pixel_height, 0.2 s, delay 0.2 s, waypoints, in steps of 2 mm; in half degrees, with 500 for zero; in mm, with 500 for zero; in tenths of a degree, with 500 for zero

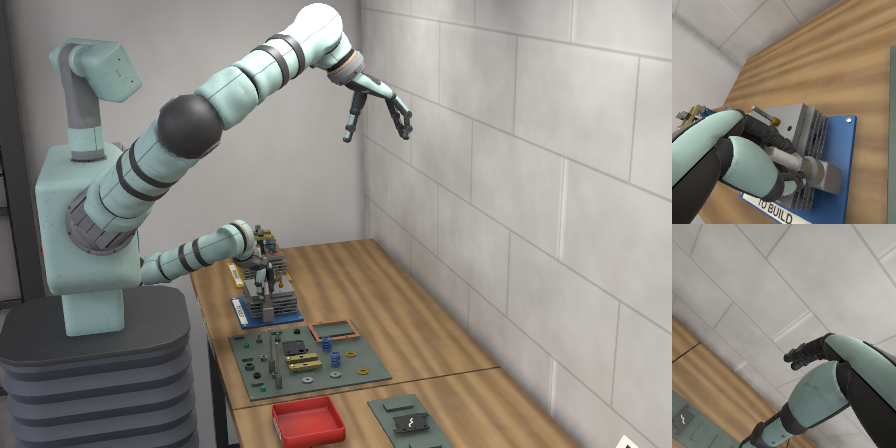R 60 292 1409, 0 100 0, 97 0 24, 81, tips 13 -10 103, 18 89 104, 3 90 105. L -201 799 1943, 0 100 0, -42 0 -91, 8, tips 14 -26 105, 20 -51 105, 5 -43 103. Base. Camera 1756, -1 30 95, 100 3 0

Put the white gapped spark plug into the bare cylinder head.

R375133732500500500500 L263295475499500500493t500486496i499507498m499502499 B499500501
